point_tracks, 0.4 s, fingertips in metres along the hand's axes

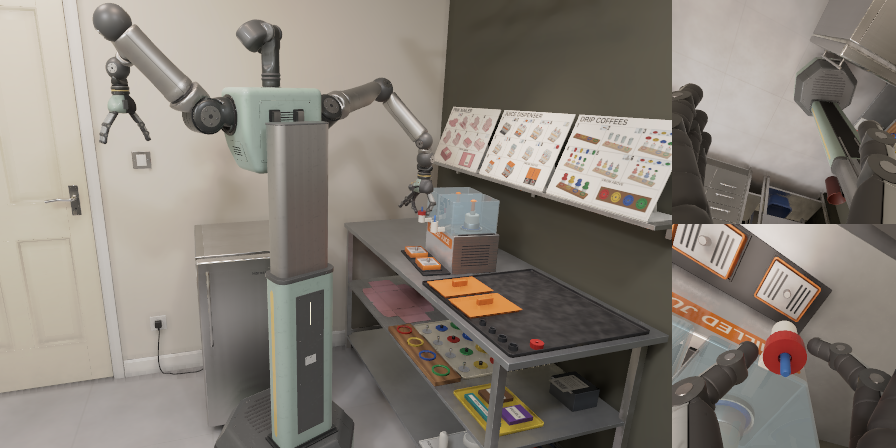R 381 -58 2086, -2 96 27, -72 -20 66, 42, tips 0 -32 144, 23 100 131, 0 28 146, -23 100 131. L -745 -306 1660, -1 96 27, 80 -16 59, 126, tips 0 76 145, 23 -74 147, 0 -74 147, -23 -74 147. Base. Camera 728, 1 -96 -27
0: (422.6, 183.3, 2.053)
1: (426.5, 211.2, 2.065)
2: (414.8, 208.6, 2.106)
3 thumb: (0.000, -0.032, 0.144)
4 index: (0.023, 0.100, 0.131)
5 middle: (0.000, 0.028, 0.146)
6 ring: (-0.023, 0.100, 0.131)
10: (120.7, 101.8, 1.628)
11: (145.9, 135.7, 1.703)
12: (102.3, 137.8, 1.617)
13 thumb: (0.000, 0.076, 0.145)
14 index: (0.023, -0.074, 0.147)
15 middle: (0.000, -0.074, 0.147)
16 ring: (-0.023, -0.074, 0.147)
base: (0.000, 0.000, 0.000)

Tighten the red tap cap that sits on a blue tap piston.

0: (423.1, 183.1, 2.056)
1: (427.3, 211.3, 2.063)
2: (415.2, 208.0, 2.115)
3 thumb: (0.000, -0.035, 0.145)
4 index: (0.023, 0.102, 0.129)
5 middle: (0.000, 0.034, 0.147)
6 ring: (-0.023, 0.103, 0.129)
10: (120.8, 101.8, 1.628)
11: (146.0, 135.7, 1.703)
12: (102.3, 137.8, 1.617)
